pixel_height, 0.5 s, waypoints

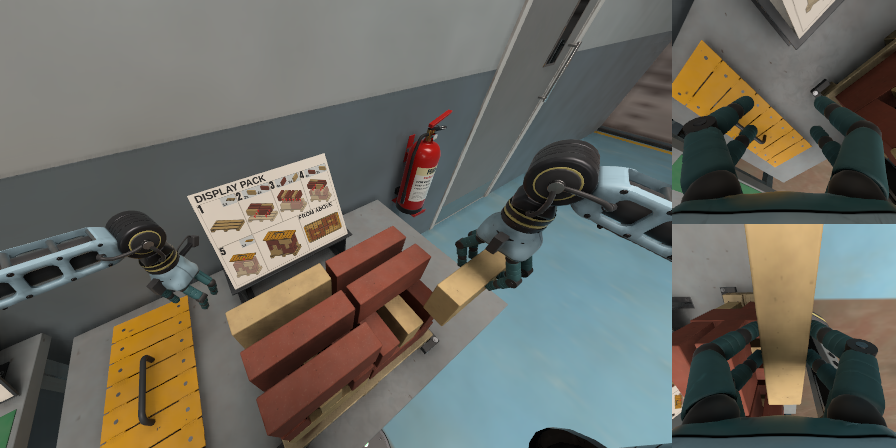R 290 379 252, 1 100 1, 55 0 -84, 43, tips 18 -29 130, 19 30 131, -19 30 131, -19 -29 131. L -348 510 264, 1 100 0, 98 -1 -19, 62, tips 19 39 131, 19 -39 131, -19 -39 131, -19 39 131. Base. Camera 779, 0 71 70, 100 0 0

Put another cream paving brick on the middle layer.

R427294380499500501485t500530488i500455477m500455477r500544477 L152321198500455501499i500500500m500500500r500500500 B500500500
